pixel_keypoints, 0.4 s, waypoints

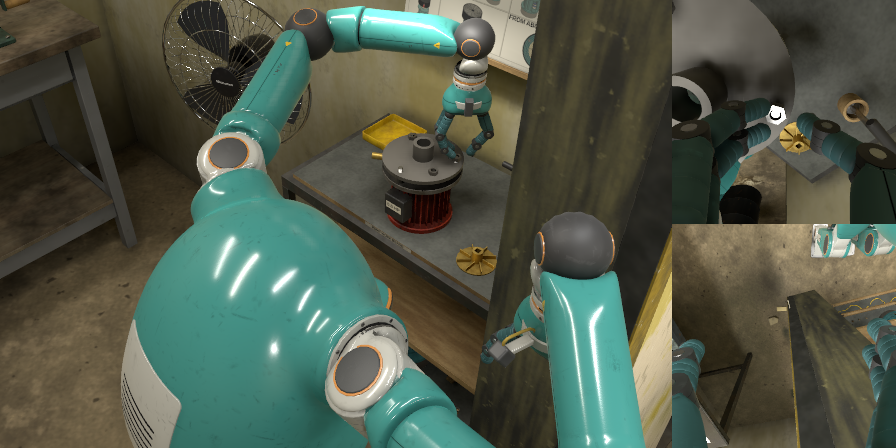R 239 199 856, 3 75 66, -53 -55 64, 126, tips 0 -75 146, 12 74 147, -12 74 147. L 246 -148 1413, 2 75 66, 100 2 -6, 20, tips 0 19 145, 12 -19 146, -12 -18 147. Base. Camera 1024, -3 -75 -66

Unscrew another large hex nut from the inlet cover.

R715649500 L629309498630396490616380507t500500500i500500500m500500500 B500500500
